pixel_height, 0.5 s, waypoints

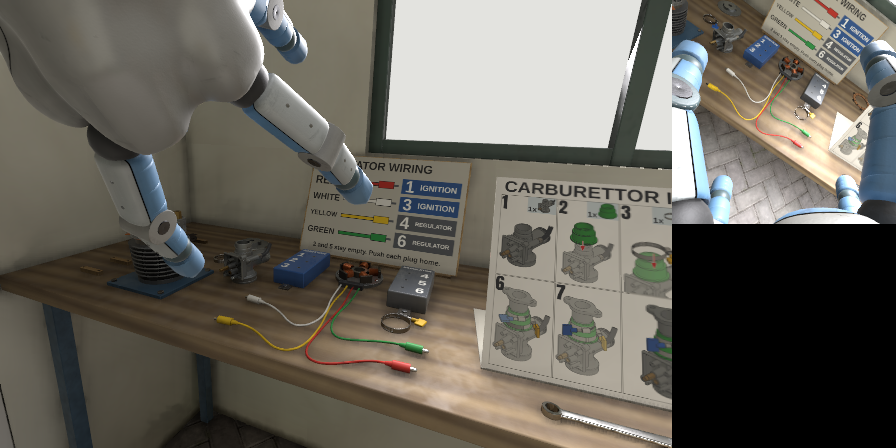R -71 8 262, 15 46 88, 92 25 -29, 160, tips 0 -93 158, 93 0 158, 0 93 158, -93 0 158. Base. Camera 316, 1 25 97, 100 -4 0

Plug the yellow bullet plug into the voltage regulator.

B528501534
